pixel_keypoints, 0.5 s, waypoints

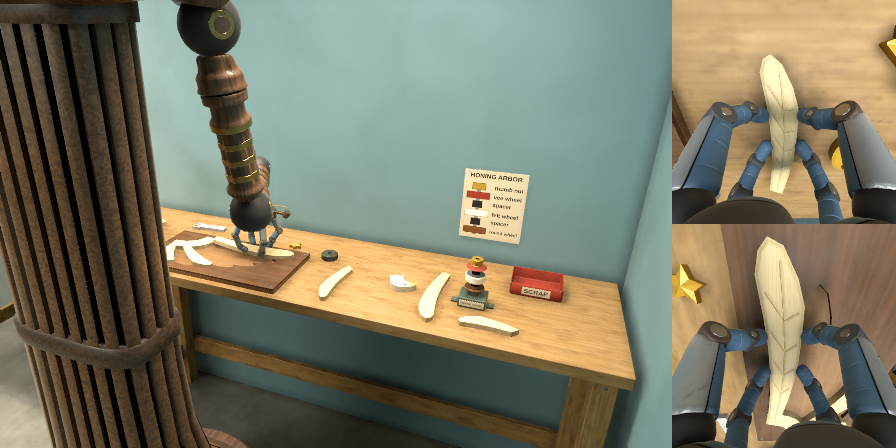R -276 78 1792, -8 92 38, -90 10 -42, 65, tips 0 -45 177, 45 1 179, 1 40 178, -42 -1 178. L -758 28 1960, 0 92 38, -92 15 -36, 57, tips 0 38 178, 40 -2 178, 1 -38 178, -37 1 178. Base. Camera 1664, 0 -92 -38

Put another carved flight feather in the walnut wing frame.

R420485502430532500410536504t500503499i493495497m497497499r504503499 L296465500292511501310507499t500495498i493505498m499504498r504498499 B500500500
